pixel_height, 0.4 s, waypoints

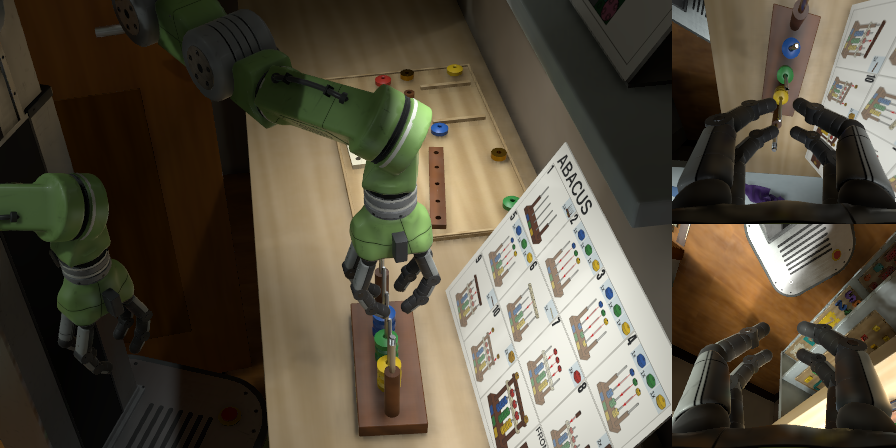R -338 918 799, 0 100 0, 69 0 72, 30, tips 18 -23 146, 18 23 147, -18 23 147, -18 -23 147. L 38 802 770, 1 100 -1, 98 -1 21, 17, tips 19 17 145, 18 -16 145, -18 -14 145, -18 16 144. Base. Camera 982, -2 66 75, 100 4 0

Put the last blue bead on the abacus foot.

R112346064500500500501t500499500i500501500m500501500r500499500 L406219183501463501505t499502502i500497502m500495502r500503502 B500500500
